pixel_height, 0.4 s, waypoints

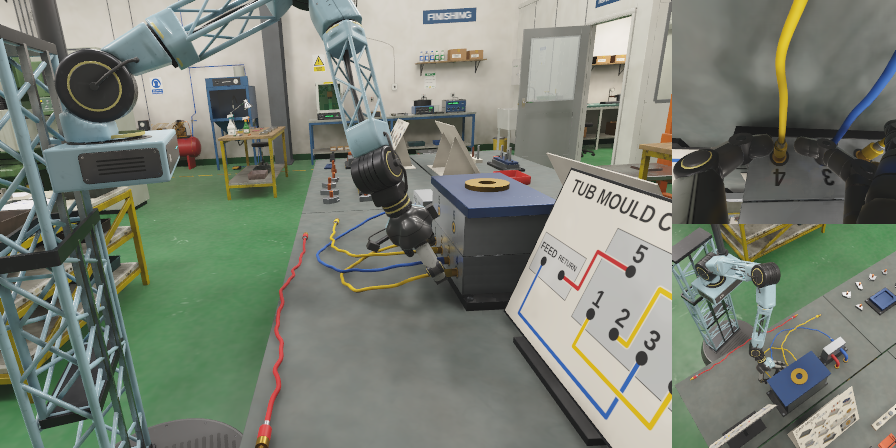R 206 401 882, 47 88 7, -6 -5 100, 24, tips 0 -25 158, 30 124 157, 0 23 160, -30 123 159. Camera 457, -2 30 95, 100 5 0

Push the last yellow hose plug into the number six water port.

R413247101500488501503t500499500i500500500m500501500r500502498
